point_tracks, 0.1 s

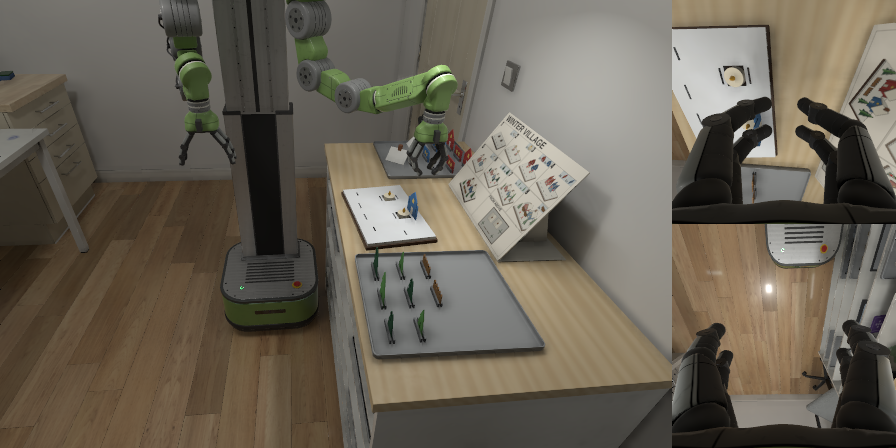R -388 -200 1184, -3 82 57, 99 -4 11, 126, tips 18 -74 147, 18 74 147, -18 74 147, -18 -74 147. L 272 -170 1193, -3 83 56, 99 -7 15, 28, tips 19 22 147, 18 -22 147, -18 -22 146, -18 23 147. Base. Camera 1524, 3 -82 -57
0: (200.6, 118.6, 1.115)
1: (182.4, 157.7, 1.176)
2: (231.9, 156.6, 1.191)
3: (0.018, -0.074, 0.147)
4: (0.018, 0.074, 0.147)
5: (-0.018, 0.074, 0.147)
6: (-0.018, -0.074, 0.147)
10: (430.5, 129.6, 1.125)
11: (431.4, 167.0, 1.196)
12: (416.5, 167.7, 1.189)
13: (0.019, 0.022, 0.147)
14: (0.018, -0.022, 0.147)
15: (-0.018, -0.022, 0.146)
16: (-0.018, 0.023, 0.147)
base: (0.000, 0.000, 0.000)

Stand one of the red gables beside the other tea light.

0: (200.6, 118.7, 1.115)
1: (182.4, 157.7, 1.176)
2: (231.9, 156.7, 1.191)
10: (436.5, 124.6, 1.166)
11: (437.0, 161.1, 1.237)
12: (422.6, 161.7, 1.230)
15: (-0.018, -0.022, 0.147)
16: (-0.018, 0.023, 0.146)
